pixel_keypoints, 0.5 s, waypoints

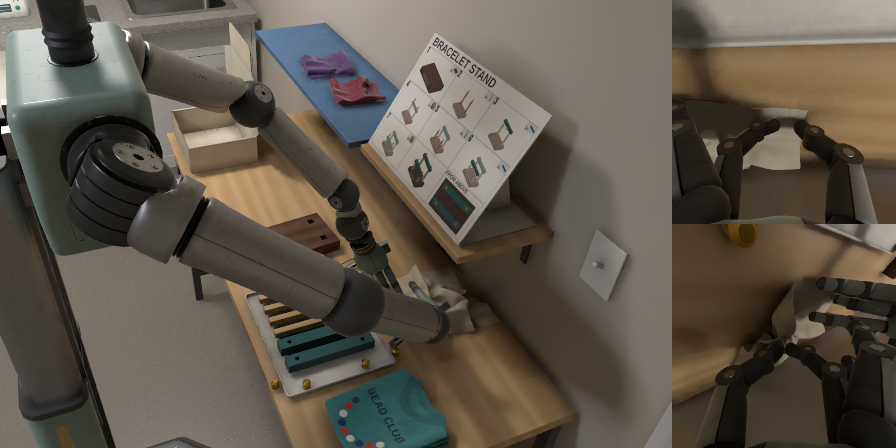R 208 215 1440, 10 8 99, -62 -77 13, 0, tips 0 -9 144, 23 77 145, 0 8 145, -23 77 145. L 124 154 1591, 37 67 64, -28 -58 76, 14, tips 0 21 144, 23 -103 129, 0 -12 145, -23 -101 130. Base. Camera 1113, 3 -79 -61

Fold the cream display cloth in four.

R590642500t500505498i500501500m500492496r500501500 L531547501544584502549600498t500498501i500500500m500496501r500498499 B500500500
